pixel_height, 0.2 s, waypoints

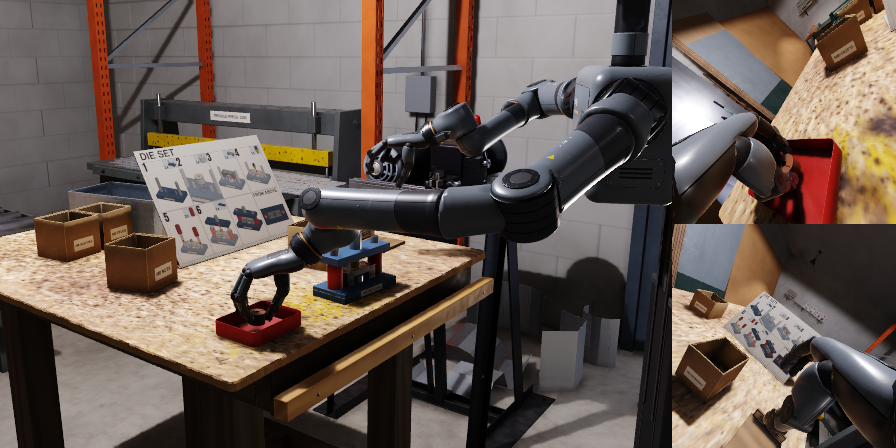R 120 300 1688, -37 92 8, -87 -38 32, 63, tips 16 7 124, 27 86 125, 6 86 124, -13 40 67. L -145 461 1190, -22 98 -3, 97 22 8, 23, tips 17 -26 123, 25 -65 125, 6 -65 125, -14 -59 121. Base. Camera 499, 0 24 97, 100 0 0

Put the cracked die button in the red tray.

R385174199500500500499t500500500i500500500m500500500r500500500 L257315027500500500485t503478493i499513496m500508497r500500500 B500500500
